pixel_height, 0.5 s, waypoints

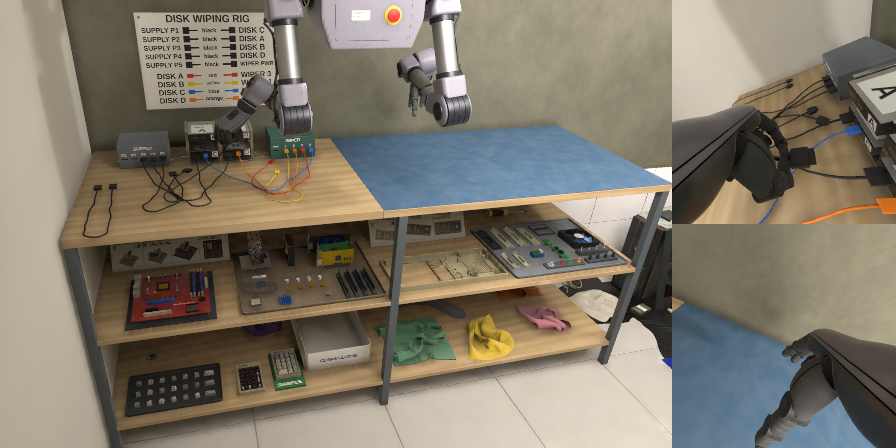R 307 548 1939, 0 100 1, 8 -1 100, 96, tips 15 -12 123, 26 105 124, 5 106 125, -16 106 122, -40 102 103. L -346 624 1699, -9 98 15, 82 -1 57, 0, tips 16 -38 108, 21 -50 110, 5 -45 62, -12 -43 56, -28 -40 51. Base. Camera 736, 2 47 88, 100 -3 0

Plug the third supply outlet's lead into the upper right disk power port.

R413108188500500500500 L230145106501496499500t500496498i500504498m500500502r500501502l500500501 B500500500
